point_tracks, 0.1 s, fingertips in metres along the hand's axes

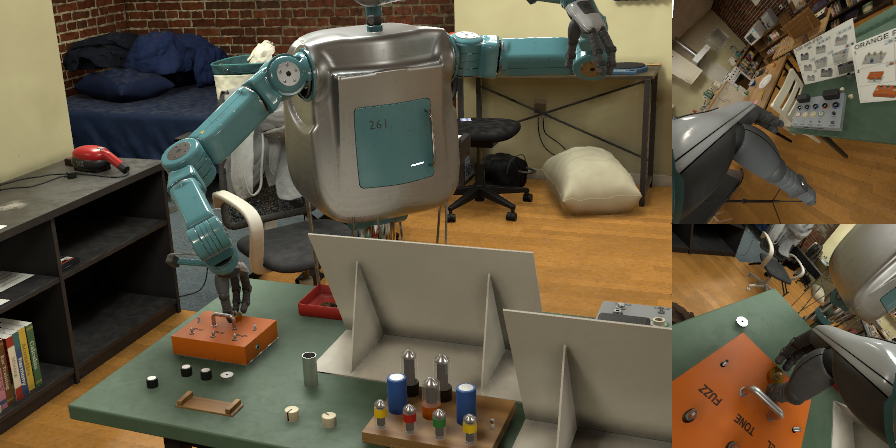R -208 179 1893, 6 95 31, 33 -31 89, 31, tips 15 24 125, 24 70 126, 7 70 125. L 533 -336 1952, 6 95 31, -41 -26 88, 96, tips 15 12 123, 21 -106 124, 4 -106 125. Base. Camera 807, -6 -95 -31
0: (228.6, 255.2, 1.856)
1: (228.6, 314.8, 1.870)
2: (239.2, 305.0, 1.916)
3 thumb: (0.015, 0.024, 0.125)
4 index: (0.024, 0.070, 0.126)
5 middle: (0.007, 0.070, 0.125)
10: (587.0, 7.4, 1.915)
11: (568.4, 62.1, 2.003)
12: (603.6, 68.1, 1.901)
13 thumb: (0.015, 0.012, 0.123)
14 index: (0.021, -0.106, 0.124)
15 middle: (0.004, -0.106, 0.125)
base: (0.000, 0.000, 0.000)

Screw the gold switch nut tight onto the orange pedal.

0: (228.9, 257.2, 1.857)
1: (229.2, 316.7, 1.871)
2: (239.1, 306.8, 1.917)
3 thumb: (0.015, 0.024, 0.124)
5 middle: (0.007, 0.069, 0.125)
10: (587.1, 7.4, 1.915)
11: (568.4, 62.1, 2.003)
12: (603.6, 68.1, 1.901)
